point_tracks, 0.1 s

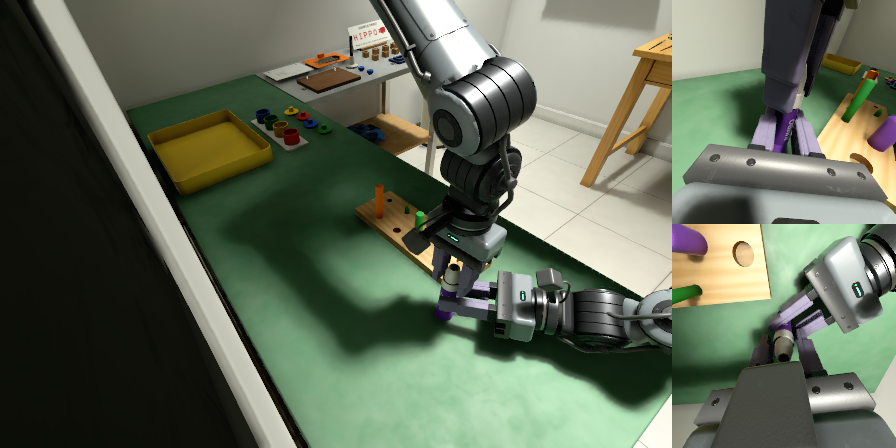R 185 87 536, 8 74 67, 64 47 -60, 36. L 188 119 566, -92 -7 40, 35 -65 68, 25. Base. Camera 535, -8 -74 -67
0: (465.0, 221.1, 0.456)
1: (436.9, 267.8, 0.553)
2: (467.0, 288.1, 0.519)
10: (528.9, 306.5, 0.518)
11: (448.6, 283.9, 0.581)
12: (445.4, 305.1, 0.551)
base: (0.000, 0.000, 0.000)

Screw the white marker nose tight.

0: (464.7, 220.0, 0.456)
1: (433.4, 272.1, 0.545)
2: (469.9, 281.6, 0.526)
10: (528.9, 306.6, 0.519)
11: (447.8, 289.8, 0.573)
12: (446.3, 299.3, 0.560)
